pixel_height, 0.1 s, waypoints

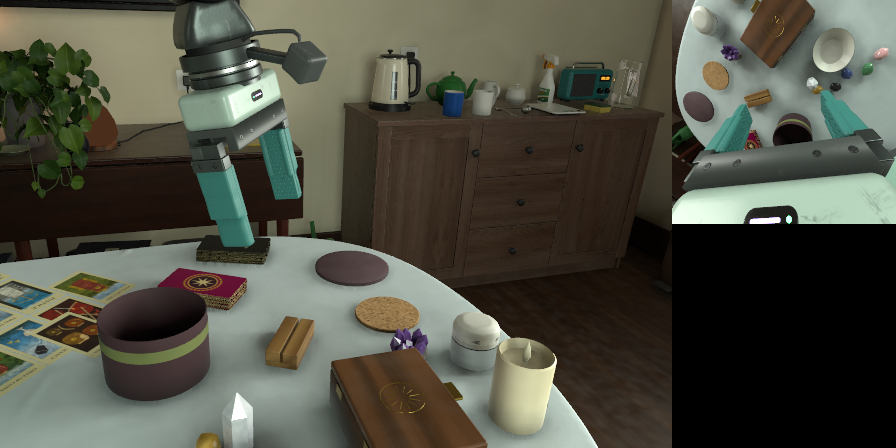R -65 185 496, 23 97 4, -35 12 -93, 94. Camera 446, 1 37 93, 100 -3 0

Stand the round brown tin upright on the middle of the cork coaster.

R251213225513491495500
